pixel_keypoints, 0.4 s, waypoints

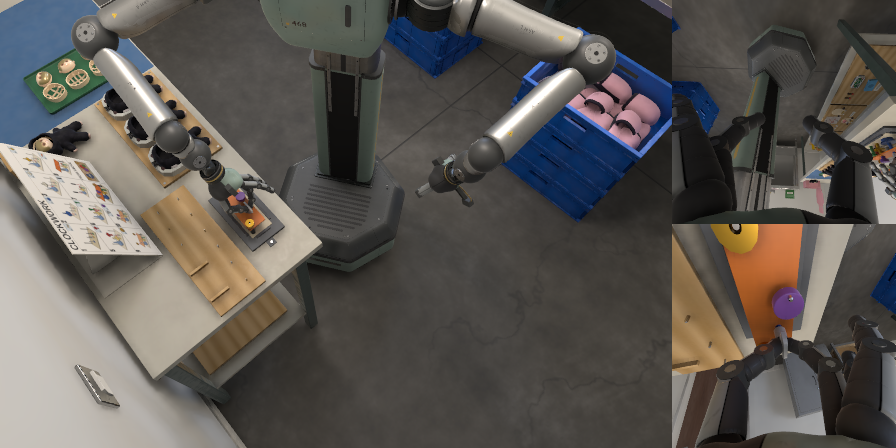R -248 -50 1434, 41 51 76, 68 -72 11, 0, tips 0 -9 144, 23 78 145, 0 6 146, -23 79 145. L 253 -109 1404, -23 10 97, -79 57 -25, 44, tips 0 31 144, 23 -101 131, 0 -30 146, -23 -102 129. Base. Camera 2175, -1 -42 -91

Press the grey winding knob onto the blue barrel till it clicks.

R387439509409479508414471508t500531478i500501500m500453458r500500500 L611427500584447501599431499t500500500i500498498m500501500 B500500500
